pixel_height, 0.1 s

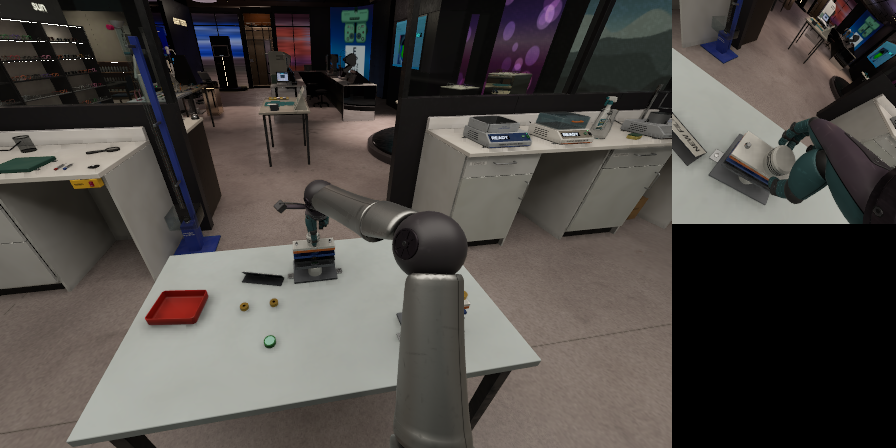R -73 510 707, 0 100 0, -16 0 99, 49, tips 15 15 124, 24 79 125, 6 79 125, -10 40 66, -21 39 59. Base. Camera 673, 0 54 84, 100 0 0

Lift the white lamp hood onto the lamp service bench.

R312236162500500500499t500502500i500499500m500499500r500500500l501500500 B500500500
